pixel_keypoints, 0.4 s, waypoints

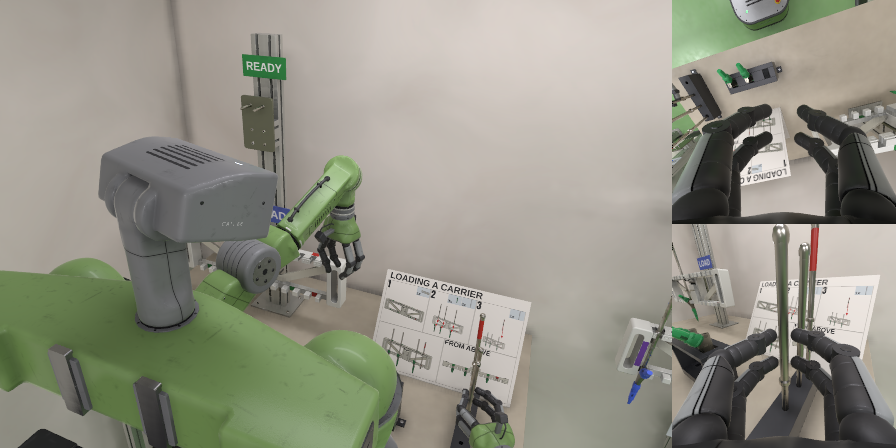R 325 418 1127, -15 -46 88, 99 -5 14, 15, tips 18 -15 147, 18 16 147, -18 15 147, -18 -15 147. L 10 111 1187, -3 89 46, -76 -31 56, 27, tips 18 22 147, 18 -21 147, -18 -21 147, -18 21 147. Base. Camera 1056, 2 -89 -46

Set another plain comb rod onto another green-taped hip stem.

R656823500630760501637758499t500506500i500496500m500496500r500504500 L504501500497560498509568502i500500500m500500500r500500500 B500500500
